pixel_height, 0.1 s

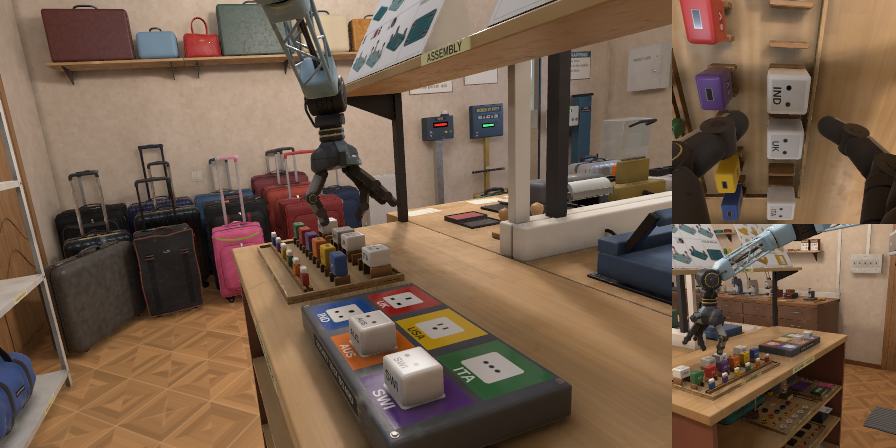R -4 196 998, 4 100 0, 95 -4 31, 65, tips 0 -46 176, 30 123 159, 0 43 178, -30 125 157. Camera 304, -2 21 98, 100 9 0

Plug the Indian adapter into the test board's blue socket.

R341215100501500499501t500501500i500503497m500500500r500500500
